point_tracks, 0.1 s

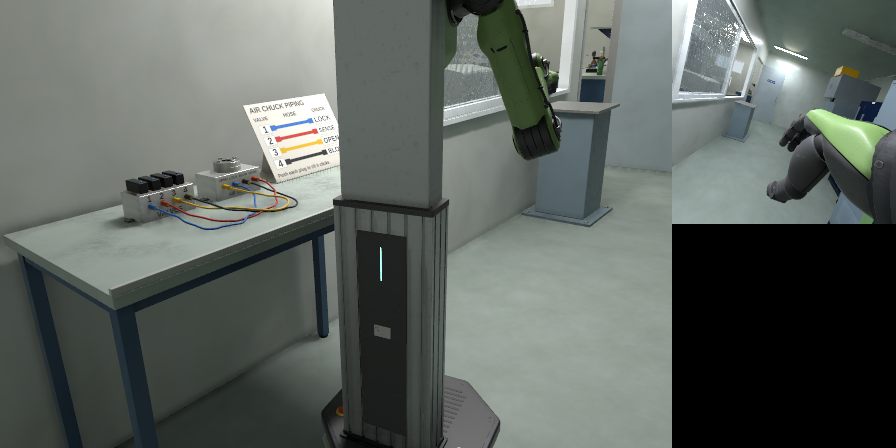R 610 -374 1659, 19 59 79, 66 -67 34, 57, tips 15 11 124, 24 83 125, 6 83 125, -10 40 66. Base. Camera 1343, -4 -95 -32
0: (541.2, 66.5, 1.564)
1: (530.4, 106.4, 1.646)
2: (543.9, 91.2, 1.672)
3: (0.015, 0.011, 0.124)
4: (0.024, 0.083, 0.125)
5: (0.006, 0.083, 0.125)
6: (-0.010, 0.040, 0.066)
base: (0.000, 0.000, 0.000)

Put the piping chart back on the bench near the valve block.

0: (541.3, 66.5, 1.567)
1: (530.3, 106.5, 1.648)
2: (543.9, 91.3, 1.674)
base: (0.004, 0.000, 0.042)
